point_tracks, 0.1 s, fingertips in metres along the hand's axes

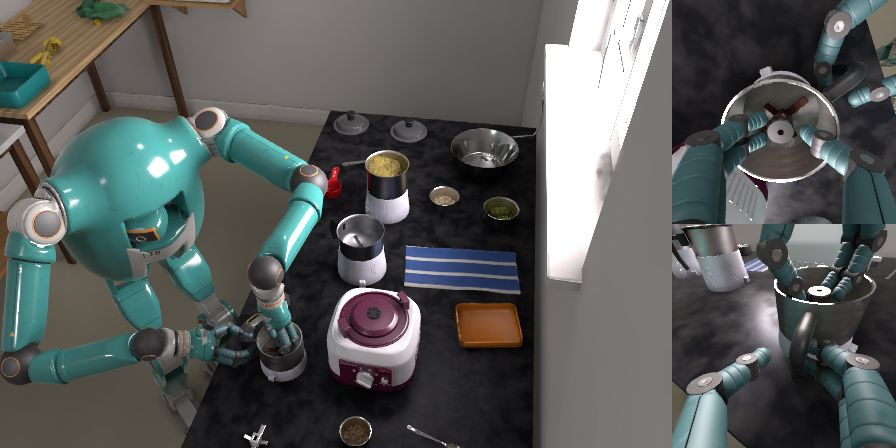R -210 286 1459, 89 7 45, 29 66 -70, 27, tips 0 -23 145, 12 22 147, -12 22 147. L -132 270 1416, 6 72 69, -66 -49 57, 33, tips 0 25 145, 12 -25 147, -12 -25 146. Base. Camera 1244, -6 -73 -69
0: (198.3, 342.5, 1.405)
1: (245.9, 334.1, 1.475)
2: (249.7, 349.7, 1.442)
3 thumb: (0.000, -0.023, 0.145)
4 index: (0.012, 0.022, 0.147)
5 middle: (-0.012, 0.022, 0.147)
10: (271.6, 306.5, 1.333)
11: (271.4, 332.1, 1.431)
12: (285.2, 345.5, 1.401)
13 thumb: (0.000, 0.025, 0.145)
14 index: (0.012, -0.025, 0.147)
15 middle: (-0.012, -0.025, 0.146)
base: (0.000, 0.000, 0.000)

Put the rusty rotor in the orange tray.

0: (198.3, 342.5, 1.405)
1: (245.9, 334.1, 1.475)
2: (249.8, 349.8, 1.442)
3 thumb: (0.000, -0.023, 0.146)
4 index: (0.012, 0.022, 0.146)
5 middle: (-0.012, 0.023, 0.147)
10: (271.5, 306.6, 1.333)
11: (275.9, 329.9, 1.435)
12: (280.7, 347.8, 1.397)
15 middle: (-0.012, -0.024, 0.146)
